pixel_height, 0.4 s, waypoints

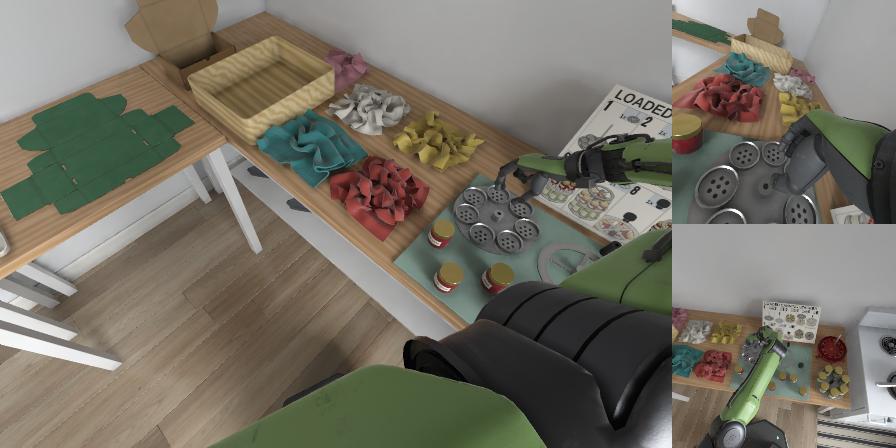R 415 581 465, -21 97 -7, -46 -4 89, 33, tips 15 23 124, 23 71 125, 6 71 125, -10 40 66. Base. Head -25 57. Camera 679, 0 84 54, 100 0 0

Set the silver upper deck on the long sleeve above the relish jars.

R508201082498501499501t500500500i500499500r500500500 B500500500
